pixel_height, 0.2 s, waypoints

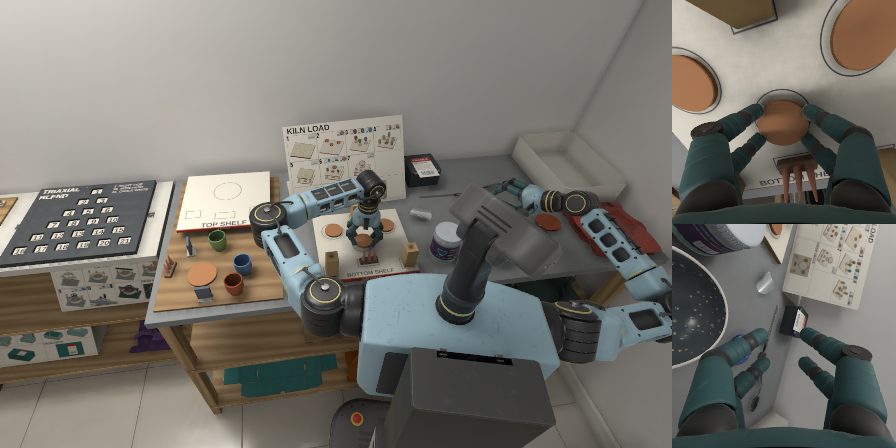R 507 734 834, -58 50 64, -33 -87 37, 32, tips 18 -24 131, 19 24 131, -19 25 131, -19 -24 131. L 107 879 793, -1 100 -1, 99 1 -10, 39, tips 18 27 131, 19 -29 131, -19 -29 131, -19 27 131. Base. Camera 918, 1 72 70, 100 -2 0

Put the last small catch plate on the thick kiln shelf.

R498197185500500500499i500500500m500501500r500500500 L363240030501500499485t500493498i500513497m500512498r500487497 B500500500
